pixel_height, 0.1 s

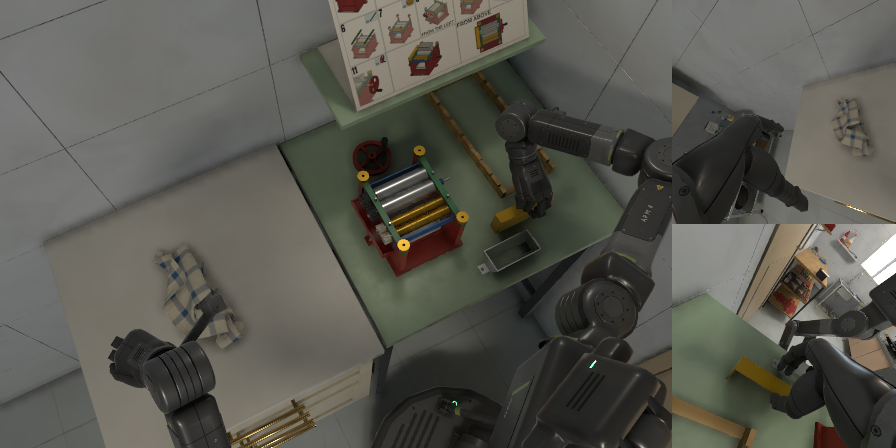R 403 1242 619, 1 100 -2, 44 -2 -90, 34, tips 15 22 124, 24 72 125, 6 72 125, -10 40 66, -22 40 59. L -306 941 196, 0 100 0, 89 0 -45, 96, tips 15 12 123, 21 -106 124, 4 -106 125, -13 -107 122, -28 -104 102. Base. Camera 1329, -3 91 42, 100 3 0

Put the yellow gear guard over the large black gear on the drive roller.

R527201085500500500499t500501500i500500500m500500500r500500500l500500499 L162360387500500500500t500500500 B500500500
